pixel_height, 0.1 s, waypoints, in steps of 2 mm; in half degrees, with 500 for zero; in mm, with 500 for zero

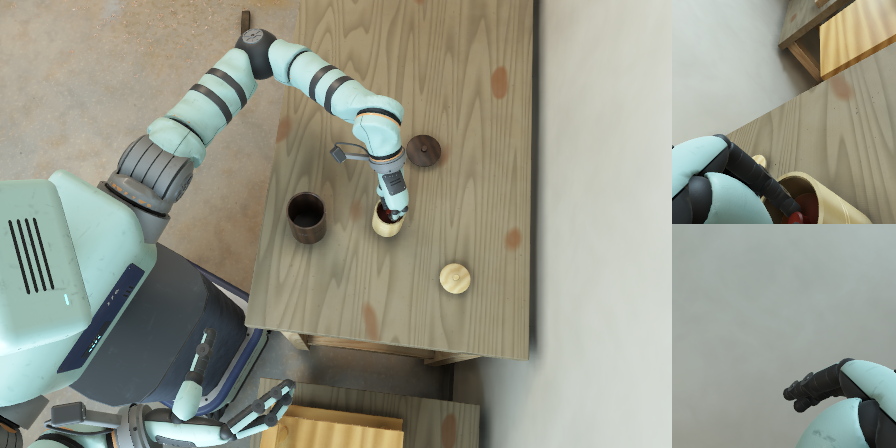R -93 570 26, 53 8 84, 85 -4 -53, 81, tips 13 -10 103, 18 89 104, 3 90 105. L 103 958 326, -1 100 -4, -46 3 89, 1, tips 13 -29 104, 13 -50 106, 5 -37 54. Camera 1893, 0 95 30, 100 0 0

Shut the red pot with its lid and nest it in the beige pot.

R246362661500500500500 L388210467501499500499t500501500m500500500
